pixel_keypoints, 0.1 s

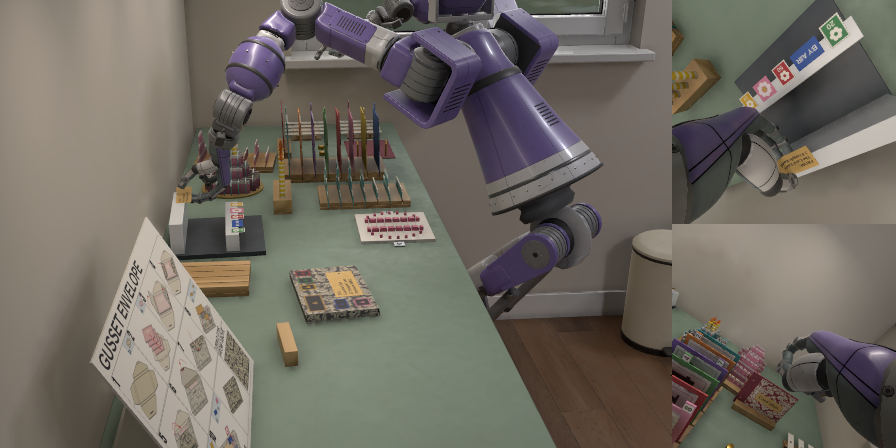R 7 -444 2327, -34 88 33, -94 -29 -19, 0, tips 33 78 94, 28 110 121, 5 40 64, -10 38 59. L -328 -76 1888, -85 48 24, -52 -63 -58, 25, tips 15 -28 124, 24 -67 126, 6 -69 126, -10 -41 66. Base. Camera 730, -1 -93 -37

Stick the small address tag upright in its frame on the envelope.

R516197500t500500501i500499501m500500500r500500500 L397408499348438500359455498t500500500i500504499m500510496r500500500 B500500500
